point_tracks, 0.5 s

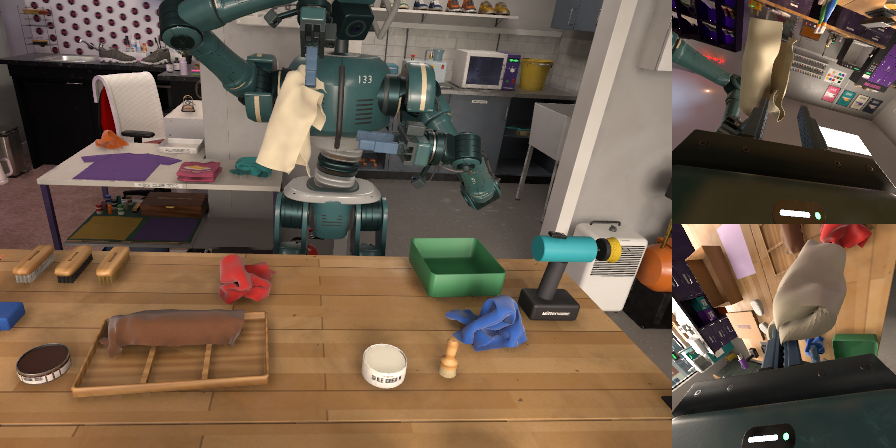R -48 -272 883, -4 100 -9, -5 9 99, 3. L 55 -165 904, -99 -9 -11, 5 48 -88, 41. Base. Camera 604, 6 -90 -43
0: (312.5, 21.2, 0.893)
1: (309.7, 78.6, 0.871)
2: (309.8, 83.4, 0.894)
10: (422.2, 145.7, 0.916)
11: (364.6, 144.2, 0.877)
12: (361.4, 134.4, 0.930)
base: (0.000, 0.000, 0.000)

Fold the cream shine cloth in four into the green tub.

0: (312.5, 21.2, 0.893)
1: (309.7, 78.9, 0.873)
2: (309.8, 83.0, 0.893)
10: (415.9, 146.0, 0.919)
11: (358.6, 139.2, 0.879)
12: (356.2, 131.4, 0.933)
